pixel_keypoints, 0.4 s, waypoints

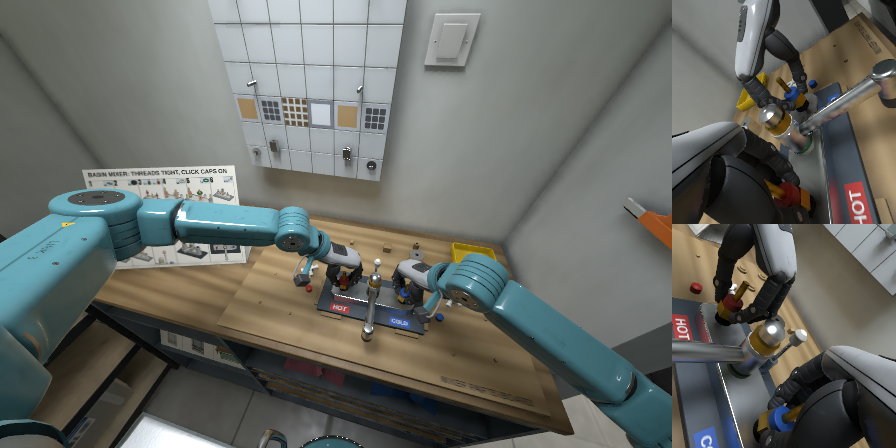R 168 171 547, 0 74 67, -33 -64 70, 17, tips 15 30 124, 24 61 125, 6 63 125. L 21 147 575, 0 74 67, -96 17 -20, 17, tips 15 -30 124, 24 -62 125, 6 -62 125. Base. Camera 576, 0 -74 -67

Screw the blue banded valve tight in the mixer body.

R579557500567609510568598491t500510497i499493498m500493497 L509537502503581513511584491t501483494i499509498m500509496 B500500500
